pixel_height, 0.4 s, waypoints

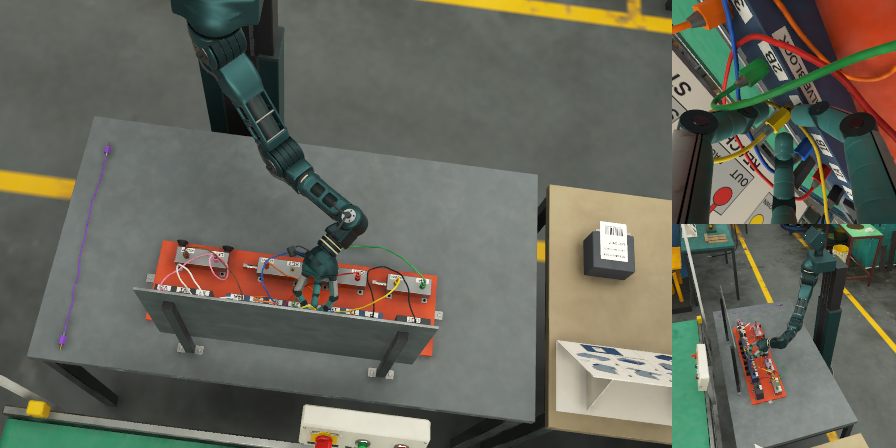R 56 1829 535, -11 69 -72, 90 38 22, 25, tips 0 -24 153, 14 8 151, -18 11 152. Base. Camera 1927, 6 92 38, 100 -6 0

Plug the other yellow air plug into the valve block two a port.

R313307099524498496507t500503500i512507504m500501500 B500500500
